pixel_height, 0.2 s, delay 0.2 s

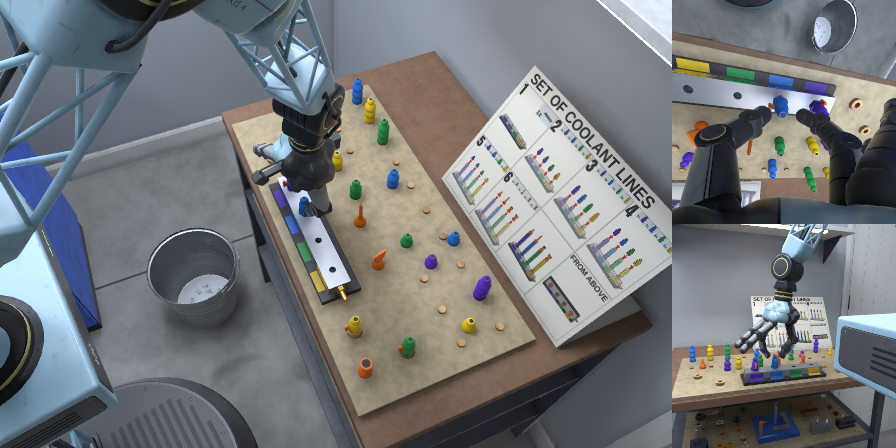R -61 850 636, -8 99 12, -52 -14 84, 33, tips 0 -29 176, 30 125 156, 0 27 178, -30 125 157. Base. Camera 957, 0 83 56, 100 0 0

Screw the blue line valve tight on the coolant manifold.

R304194105500398501499t500501500i500500499m500499500r500500500 B500500500
